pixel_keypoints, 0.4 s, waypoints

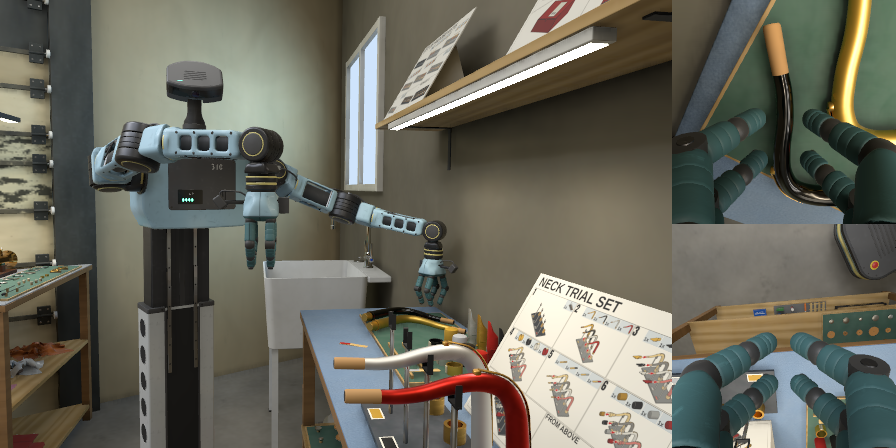R -145 71 982, -1 100 7, -8 -7 99, 9, tips 19 -13 131, 19 12 131, -19 13 131, -19 -13 131. L 302 242 1614, -4 100 7, -76 1 -65, 26, tips 18 21 131, 19 -21 131, -19 -21 131, -19 21 131. Base. Camera 427, 1 -100 -7

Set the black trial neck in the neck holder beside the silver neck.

R425460500424554503425551497t500500500i500499500m500500500r500500500 L594581503586638501598634504t500500500i500500500m500500500r500500500 B500500500
